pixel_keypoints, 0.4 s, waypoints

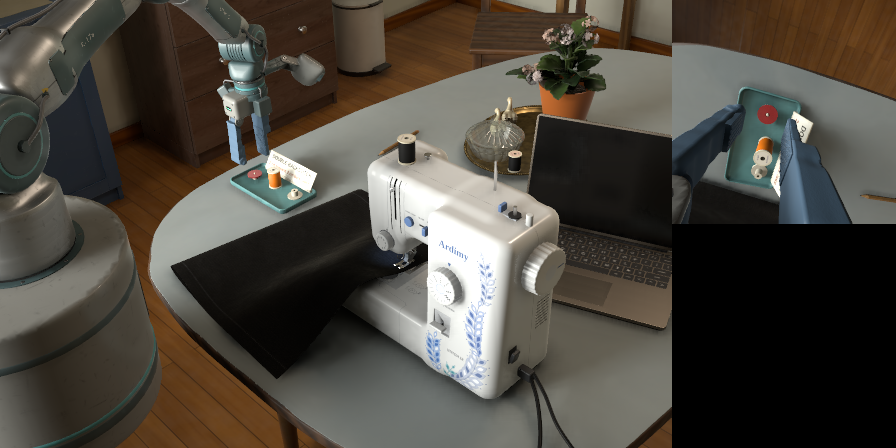R -163 -162 1785, 9 81 58, 74 -45 50, 48. Base. Camera 1683, -7 -82 -57

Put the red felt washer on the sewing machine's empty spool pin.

R416349512413428513435412510 B500500500
